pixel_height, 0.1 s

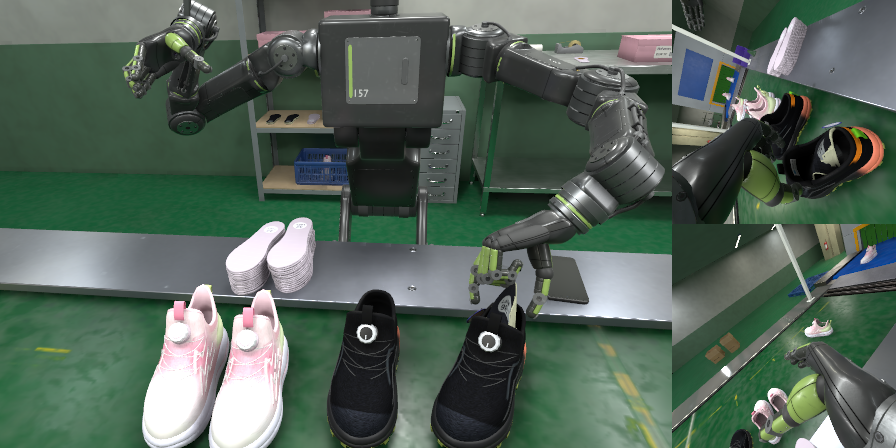R -284 118 796, 46 41 -79, -87 5 -49, 96, tips 15 -12 123, 21 106 124, 4 106 125, -13 107 122, -28 104 102. L 220 390 501, -18 91 -36, 91 1 -43, 40, tips 15 -9 124, 15 -84 126, 6 -43 74, -10 -40 66, -21 -39 59. Camera 513, -1 46 89, 100 3 0

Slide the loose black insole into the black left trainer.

R171072395500500500500 L502304117496506503484t500488500i500511500m500500500r500500500l499500500
